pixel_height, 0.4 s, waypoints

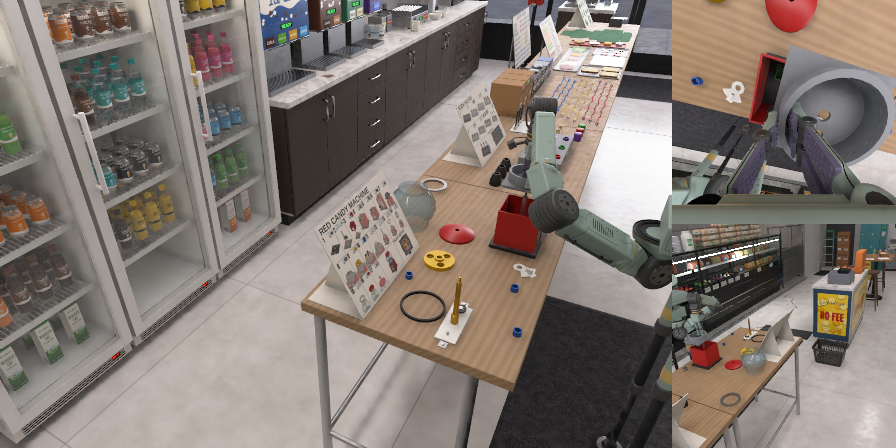R 601 754 1434, 0 100 0, 26 0 97, 12. Base. Camera 998, -2 53 85, 100 3 0

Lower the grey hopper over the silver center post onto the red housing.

R528192227500500500489 B500500500
